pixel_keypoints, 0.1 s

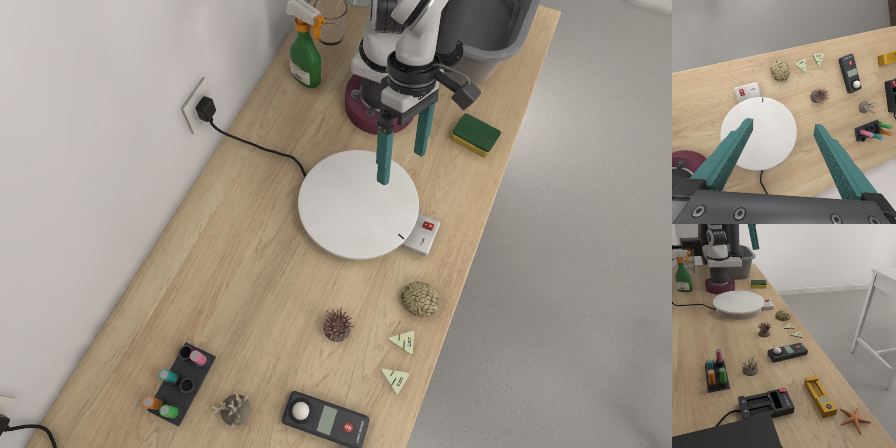R 102 -96 777, 1 67 74, -69 54 -48, 80. Camera 983, 1 -41 -91

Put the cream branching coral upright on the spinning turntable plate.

R558335509572411504529455506
